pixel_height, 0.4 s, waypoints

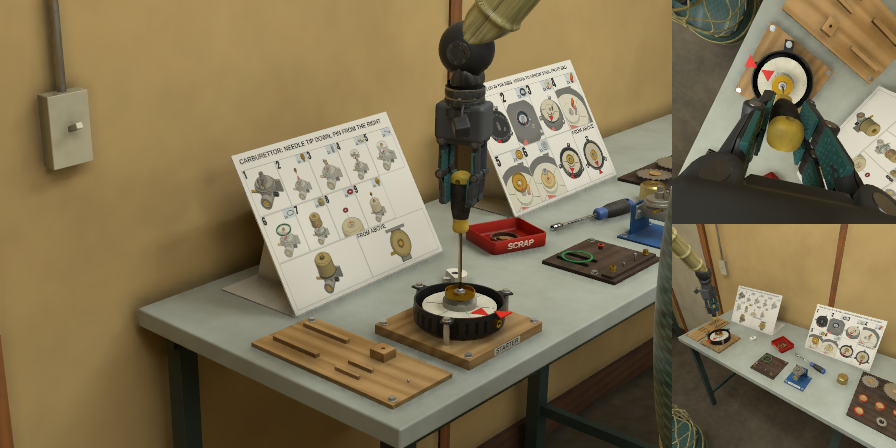R 197 559 1717, -1 100 0, -90 -1 44, 31. Camera 809, 0 34 94, 100 1 0

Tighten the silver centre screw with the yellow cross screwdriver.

R460187255500485500469
